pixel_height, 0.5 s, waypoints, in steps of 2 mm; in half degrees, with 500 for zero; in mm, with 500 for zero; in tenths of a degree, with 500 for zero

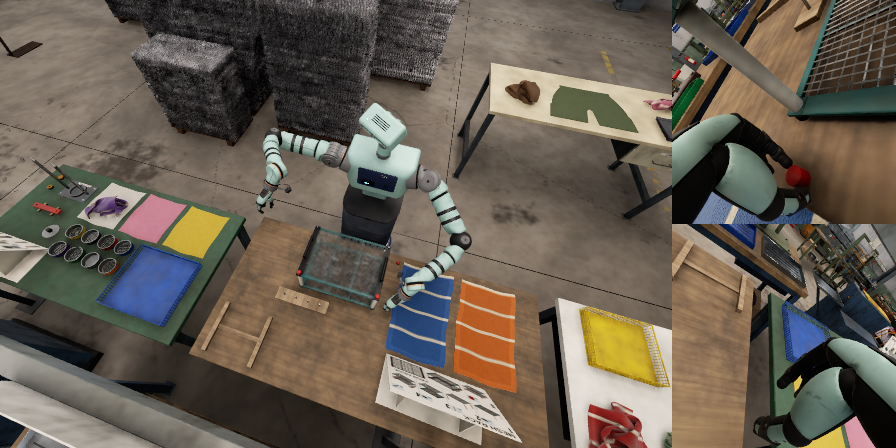R -296 1037 725, 0 100 -1, -77 0 -64, 21, tips 13 16 105, 13 63 105, 5 37 62. L 284 1307 358, 0 100 0, 80 0 61, 13, tips 13 -21 104, 13 -58 105, 5 -37 63. Base. Camera 2125, 2 85 53, 100 -2 0

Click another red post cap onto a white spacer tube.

R266208544500500500501t500500500i500500500m500500500 L388305408500500500492t500495501i500503500m500500500 B500500500
